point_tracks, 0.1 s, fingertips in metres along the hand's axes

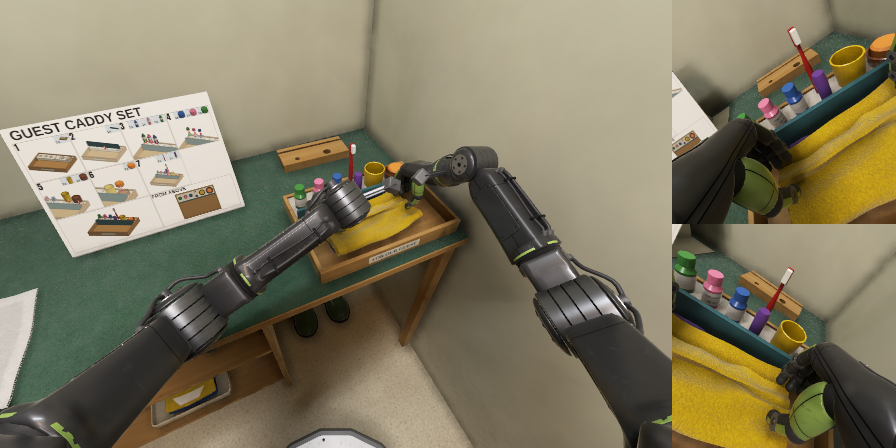R 171 -66 763, -16 62 77, -41 -75 52, 31, tips 15 23 124, 21 70 126, 4 69 125, -13 70 121, -28 72 110. L 0 -4 711, 7 57 82, 42 73 -54, 27, tips 15 -26 124, 21 -68 125, 4 -68 125, -12 -69 122, -28 -71 110. Base. Head 0 48. Camera 600, 0 -67 -75
0: (420.0, 159.9, 0.671)
1: (407.6, 204.1, 0.750)
2: (396.9, 189.8, 0.776)
3 thumb: (0.015, 0.023, 0.124)
4 index: (0.021, 0.070, 0.126)
5 middle: (0.004, 0.069, 0.125)
6 ring: (-0.013, 0.070, 0.121)
7 little: (-0.028, 0.072, 0.110)
10: (330.7, 187.9, 0.612)
11: (339.4, 228.9, 0.698)
12: (330.9, 214.3, 0.724)
13 thumb: (0.015, -0.026, 0.124)
14 index: (0.021, -0.068, 0.125)
15 middle: (0.004, -0.068, 0.125)
16 ring: (-0.012, -0.069, 0.122)
17 little: (-0.028, -0.071, 0.110)
base: (0.000, 0.000, 0.000)
head: (-0.001, 0.839)

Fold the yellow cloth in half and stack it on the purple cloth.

0: (418.6, 161.0, 0.675)
1: (407.3, 205.2, 0.753)
2: (396.7, 191.5, 0.780)
4 index: (0.021, 0.069, 0.126)
10: (330.5, 189.4, 0.618)
11: (339.4, 230.5, 0.702)
12: (331.0, 216.3, 0.728)
14 index: (0.021, -0.069, 0.126)
16 ring: (-0.013, -0.069, 0.122)
17 little: (-0.028, -0.071, 0.109)
